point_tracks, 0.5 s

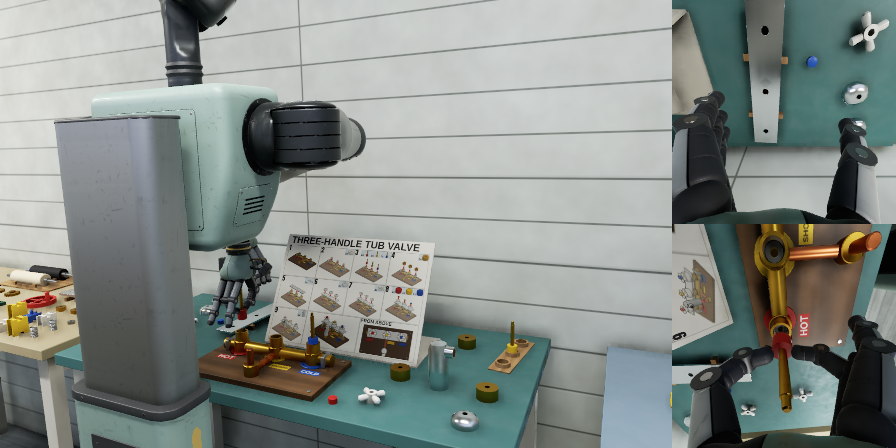R -233 216 1352, 2 99 12, -45 12 -89, 18, tips 0 -20 129, 23 78 145, 0 15 130, -23 86 142. L -272 153 1618, 4 98 18, -85 -6 52, 126, tips 0 76 145, 23 -73 146, 0 -74 147, -23 -75 147. Base. Camera 545, -4 -99 -17
0: (238.1, 262.9, 1.337)
1: (244.6, 309.0, 1.369)
2: (235.4, 313.0, 1.335)
3: (0.000, -0.020, 0.129)
4: (0.023, 0.078, 0.145)
5: (0.000, 0.015, 0.130)
6: (-0.023, 0.086, 0.142)
10: (239.6, 235.1, 1.597)
11: (223.9, 272.6, 1.656)
12: (261.9, 277.9, 1.580)
13: (0.000, 0.076, 0.145)
14: (0.023, -0.073, 0.146)
15: (0.000, -0.074, 0.147)
16: (-0.023, -0.075, 0.147)
base: (0.000, 0.000, 0.000)

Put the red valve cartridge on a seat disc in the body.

0: (236.5, 272.6, 1.342)
1: (241.0, 319.0, 1.368)
2: (235.3, 321.6, 1.348)
3: (0.000, -0.016, 0.127)
5: (0.000, 0.007, 0.126)
6: (-0.023, 0.089, 0.140)
10: (239.8, 235.1, 1.597)
11: (224.2, 272.5, 1.656)
12: (262.1, 277.9, 1.579)
13: (0.000, 0.075, 0.145)
14: (0.023, -0.074, 0.146)
16: (-0.023, -0.074, 0.147)
